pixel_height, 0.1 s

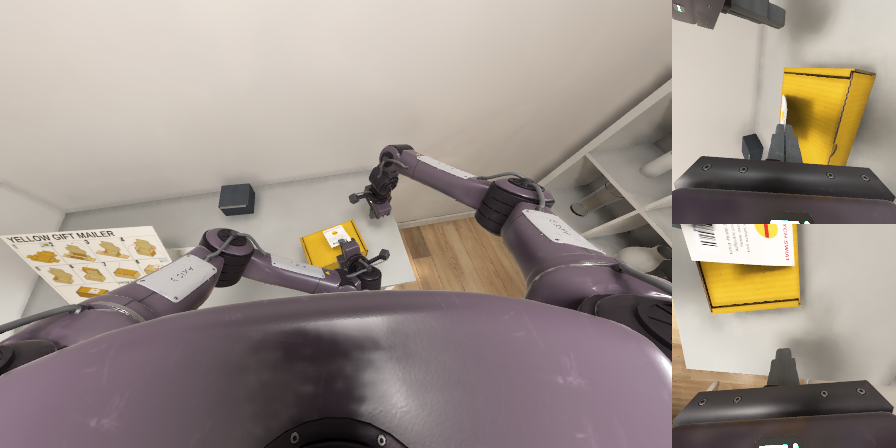R 137 726 416, 0 100 0, -36 0 93, 0. L 20 710 297, -31 57 76, 21 82 -53, 0. Base. Camera 841, 0 89 46, 100 0 0

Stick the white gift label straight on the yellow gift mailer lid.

R372214115500500500500 L342246113500500500501 B500500500
